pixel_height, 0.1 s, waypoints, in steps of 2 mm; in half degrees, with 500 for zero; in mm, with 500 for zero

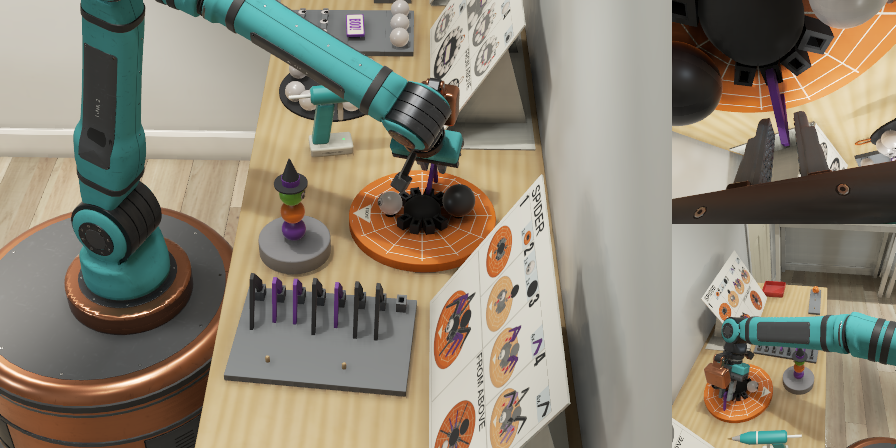R 139 1167 1516, 18 83 53, -95 0 32, 20. Camera 2042, -2 65 76, 100 3 0

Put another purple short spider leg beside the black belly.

R431158447501500500500
